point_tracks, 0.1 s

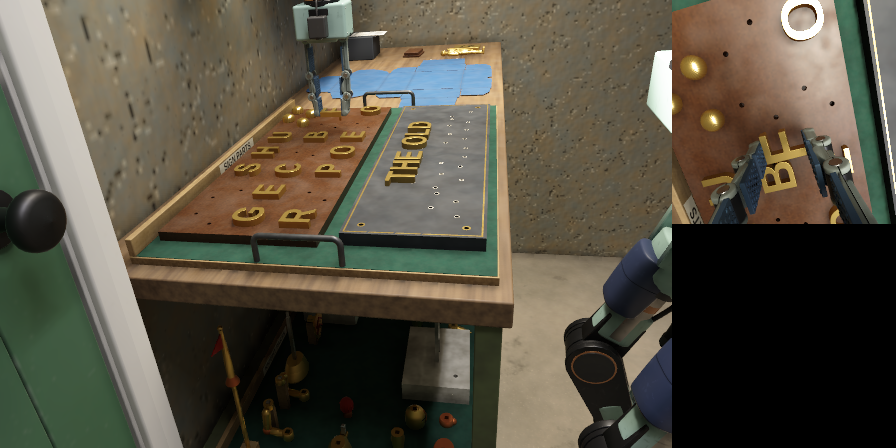R -9 -232 1048, 9 89 45, 97 3 -25, 41. Base. Camera 1202, -9 -89 -46
0: (324.3, 37.9, 0.994)
1: (315.3, 103.1, 1.056)
2: (345.6, 102.4, 1.041)
base: (0.000, 0.000, 0.000)

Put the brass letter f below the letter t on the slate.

0: (333.5, 40.3, 0.949)
1: (326.9, 108.3, 1.010)
2: (352.3, 107.6, 0.997)
